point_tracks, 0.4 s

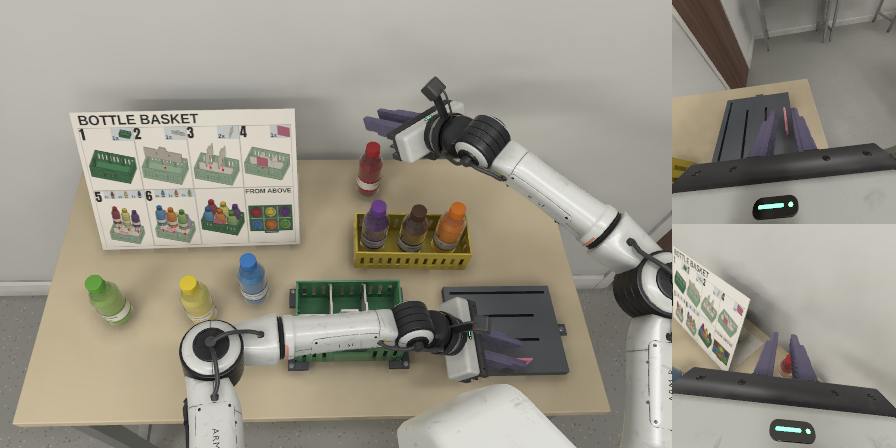R 76 -191 968, -52 -28 80, 79 -51 34, 22. L 322 234 951, 79 30 53, 3 85 -53, 26. Base. Camera 1812, 3 -52 -85
0: (418.9, 128.0, 0.871)
1: (367.5, 124.0, 0.961)
2: (385.1, 113.8, 0.975)
10: (469.7, 340.7, 0.888)
11: (516.3, 365.7, 0.939)
12: (511.0, 340.6, 0.964)
base: (0.000, 0.000, 0.000)

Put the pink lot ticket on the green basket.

0: (418.9, 128.0, 0.871)
1: (367.4, 124.0, 0.960)
2: (385.0, 113.8, 0.975)
10: (470.3, 341.7, 0.892)
11: (516.7, 366.6, 0.943)
12: (511.4, 341.6, 0.968)
